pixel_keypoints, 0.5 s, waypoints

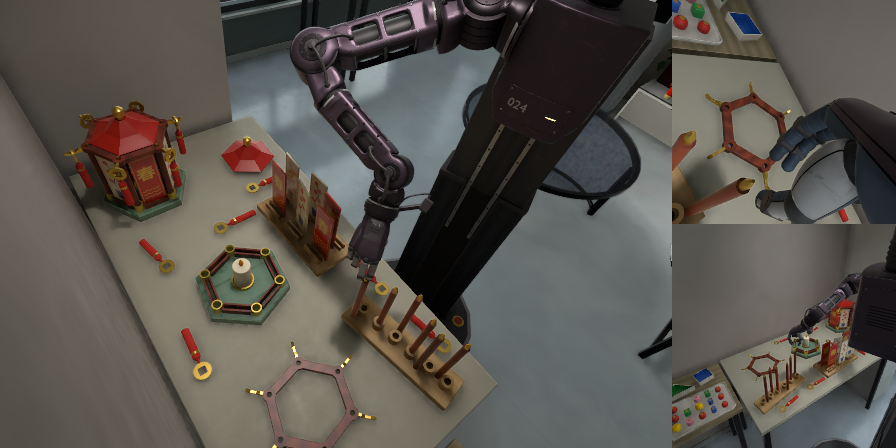R 64 87 792, -13 60 79, -32 72 -61, 24, tips 13 21 105, 20 58 105, 5 57 105, -8 34 56, -18 33 50. Base. Camera 910, 12 -61 -78

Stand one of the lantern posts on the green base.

R545517510535556506531579511t500501500i500500500m500500500r500500500l500500500 B500500500
